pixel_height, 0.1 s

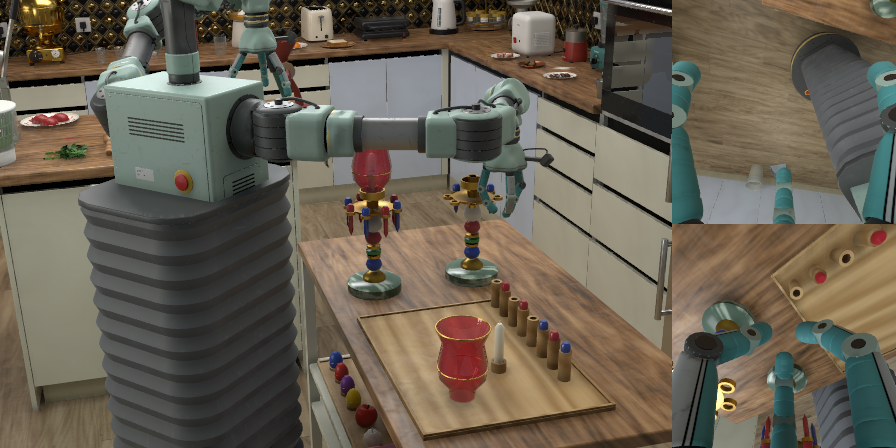R 340 649 1841, 0 100 0, -80 0 -60, 25, tips 0 -21 147, 18 10 147, -17 10 147. L -201 434 2174, 0 100 0, 83 0 -55, 142, tips 0 82 147, 71 -41 147, -71 -41 147. Base. Camera 883, -1 34 94, 100 4 0

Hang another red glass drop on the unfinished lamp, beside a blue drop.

R504238178500500500499t500500500i500500500m501499500 L260087449500500500500 B500500500
